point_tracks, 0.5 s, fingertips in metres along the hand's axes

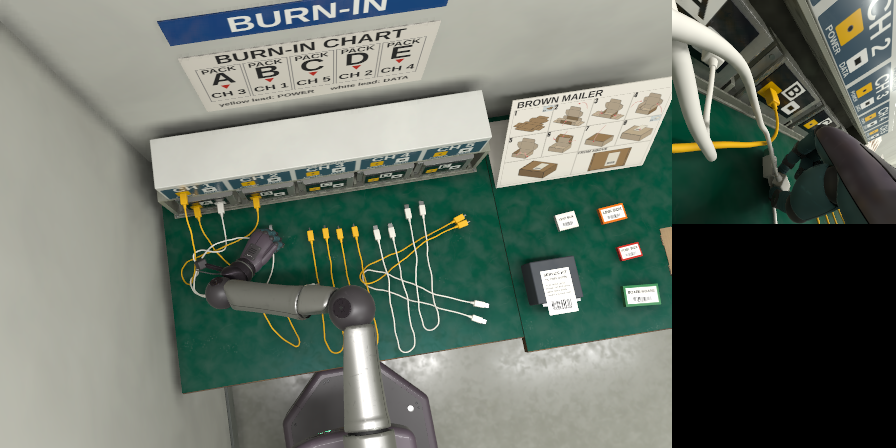R -175 49 1575, 35 -2 94, 35 -92 -15, 6, tips 15 31 124, 16 62 126, 7 43 74, -10 40 66, -21 39 60. Base. Camera 1581, 0 -19 -98
0: (248.6, 243.9, 1.462)
1: (268.6, 245.8, 1.577)
2: (271.8, 236.8, 1.573)
3 thumb: (0.015, 0.031, 0.124)
4 index: (0.016, 0.062, 0.126)
5 middle: (0.007, 0.043, 0.074)
6 ring: (-0.010, 0.040, 0.066)
7 little: (-0.021, 0.039, 0.060)
base: (0.000, 0.000, 0.000)

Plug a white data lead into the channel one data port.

0: (248.6, 243.9, 1.463)
1: (269.0, 244.8, 1.577)
2: (271.4, 238.0, 1.574)
3 thumb: (0.016, 0.048, 0.121)
4 index: (0.018, 0.044, 0.121)
5 middle: (0.007, 0.043, 0.071)
6 ring: (-0.010, 0.040, 0.063)
7 little: (-0.021, 0.039, 0.058)
base: (0.000, 0.000, -0.001)
